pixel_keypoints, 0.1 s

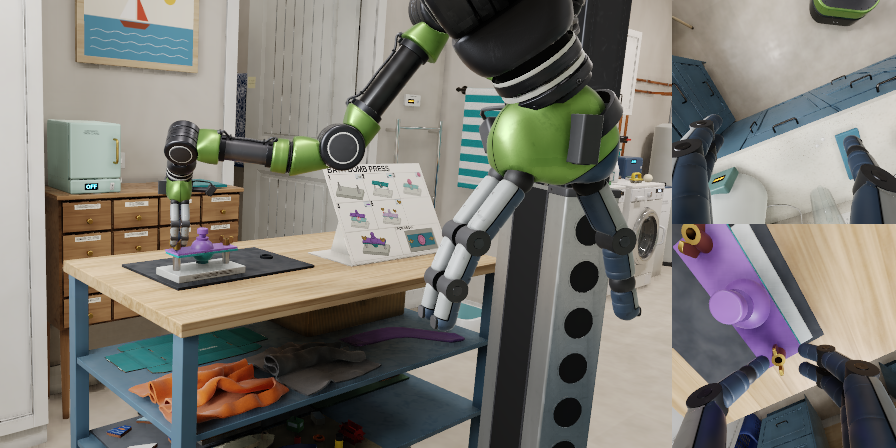R -367 31 1540, -6 98 17, 32 18 -93, 31, tips 0 -25 146, 12 24 146, -12 23 147. L 142 55 470, -6 98 17, 97 1 25, 126, tips 0 75 145, 12 -74 147, -12 -74 147. Base. Camera 420, 6 -98 -17

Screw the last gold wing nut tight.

R345443500343516498345522502t500500500i500500500m500500500 L716360501 B500500500
